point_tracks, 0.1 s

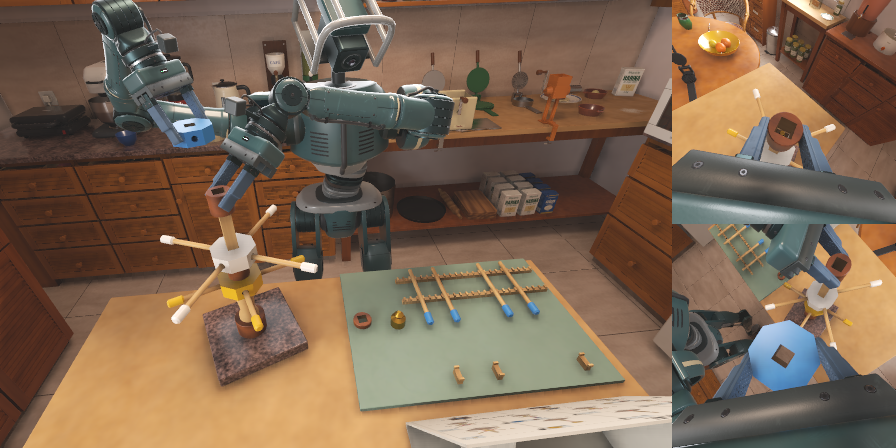R -285 -185 682, 43 81 40, -31 55 -78, 80. L -197 -44 594, -55 83 -6, -67 -40 63, 40. Base. Camera 655, -3 -83 -56
0: (150.4, 68.1, 0.634)
1: (204.8, 120.5, 0.721)
2: (172.5, 137.7, 0.643)
10: (258.9, 139.3, 0.600)
11: (211.4, 190.9, 0.612)
12: (227.8, 203.4, 0.575)
base: (0.000, 0.000, 0.000)

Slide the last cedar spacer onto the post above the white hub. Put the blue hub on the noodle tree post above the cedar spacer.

0: (150.4, 67.9, 0.634)
1: (203.4, 121.1, 0.717)
2: (174.3, 136.6, 0.647)
10: (259.5, 143.2, 0.604)
11: (213.6, 195.4, 0.613)
12: (227.2, 205.9, 0.582)
